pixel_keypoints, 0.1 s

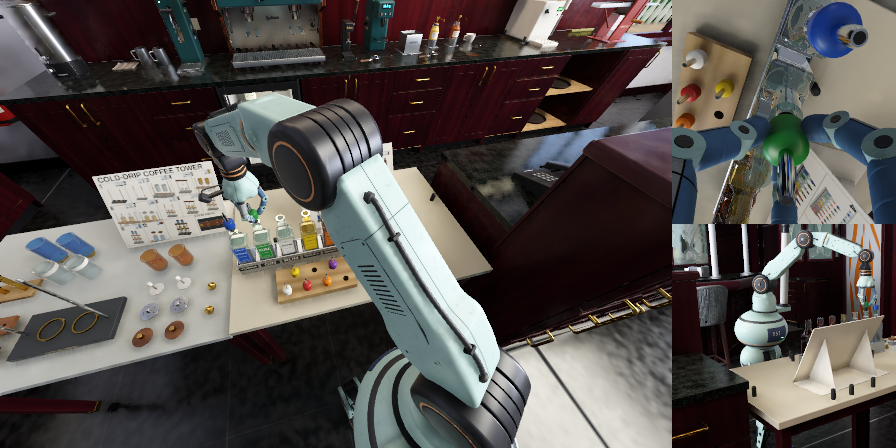R -251 -30 685, 0 64 77, -10 -77 64, 24, tips 0 -19 146, 19 11 146, -17 10 146. Base. Camera 1552, 0 -63 -77

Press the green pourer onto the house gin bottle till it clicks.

R405445523417495528418485513t500513494i483491491m518492491 B500500500
